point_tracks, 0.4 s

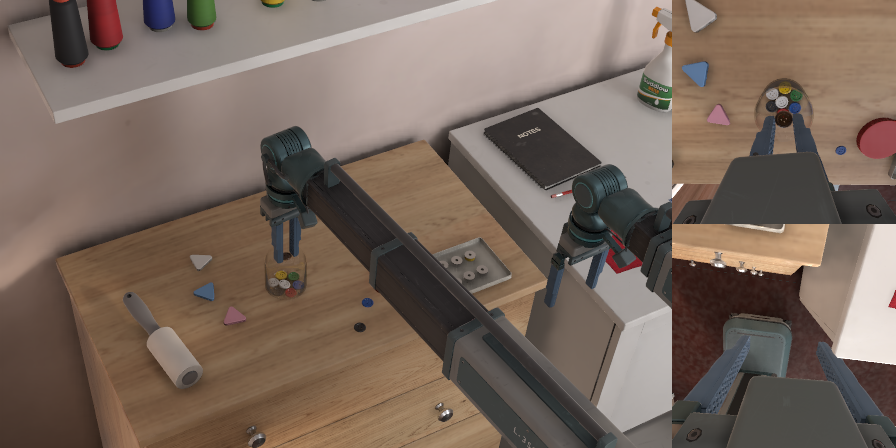R 405 114 1854, -3 71 70, 87 -33 37, 80. L -88 50 1900, -3 71 70, 84 -36 41, 20. Camera 2321, 3 -71 -70
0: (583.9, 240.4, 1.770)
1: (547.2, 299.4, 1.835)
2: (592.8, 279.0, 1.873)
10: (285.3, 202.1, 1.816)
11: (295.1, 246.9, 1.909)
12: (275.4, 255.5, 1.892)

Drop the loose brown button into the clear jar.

0: (583.9, 240.5, 1.770)
1: (547.2, 299.5, 1.835)
2: (592.8, 279.1, 1.873)
10: (285.2, 202.0, 1.816)
11: (299.0, 245.0, 1.912)
12: (271.2, 257.2, 1.889)
